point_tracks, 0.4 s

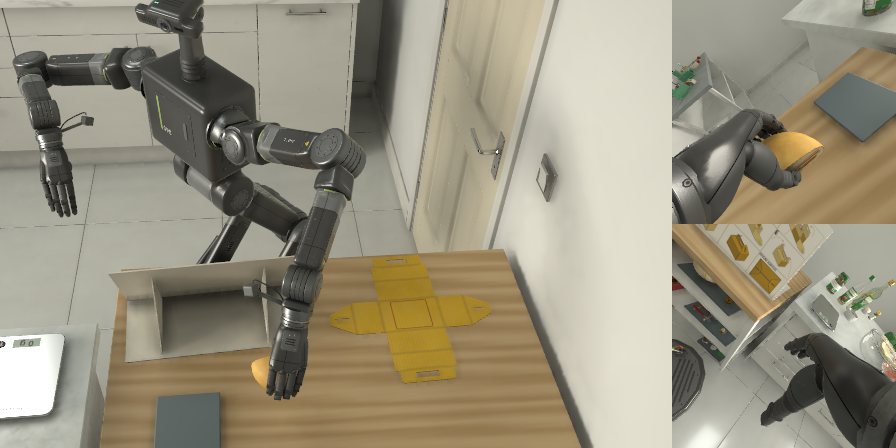R -703 -72 1986, -5 72 69, 34 66 -67, 96, tips 15 -12 123, 21 106 124, 4 106 125, -13 107 122, -28 104 102. L -128 324 1606, -18 66 73, 9 -73 68, 61, tips 15 -10 125, 21 -84 126, 4 -87 125, -13 -88 121, -28 -87 109. Base. Camera 1466, 5 -73 -69
0: (59.2, 160.2, 1.903)
1: (66.4, 182.0, 2.025)
2: (70.9, 210.0, 1.947)
3: (0.015, -0.012, 0.123)
4: (0.021, 0.106, 0.124)
5: (0.004, 0.106, 0.125)
6: (-0.013, 0.107, 0.122)
7: (-0.028, 0.104, 0.102)
10: (282.3, 344.2, 1.519)
11: (277.6, 358.6, 1.634)
12: (272.0, 391.5, 1.579)
13: (0.015, -0.010, 0.125)
14: (0.021, -0.084, 0.126)
15: (0.004, -0.087, 0.125)
16: (-0.013, -0.088, 0.121)
17: (-0.028, -0.087, 0.109)
base: (0.000, 0.000, 0.000)

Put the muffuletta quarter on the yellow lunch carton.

0: (59.3, 160.3, 1.903)
1: (66.5, 182.0, 2.025)
2: (71.0, 210.0, 1.947)
10: (329.2, 330.8, 1.546)
11: (321.2, 348.7, 1.656)
12: (318.0, 374.6, 1.611)
13: (0.015, -0.016, 0.124)
14: (0.021, -0.083, 0.126)
15: (0.004, -0.084, 0.125)
16: (-0.012, -0.086, 0.121)
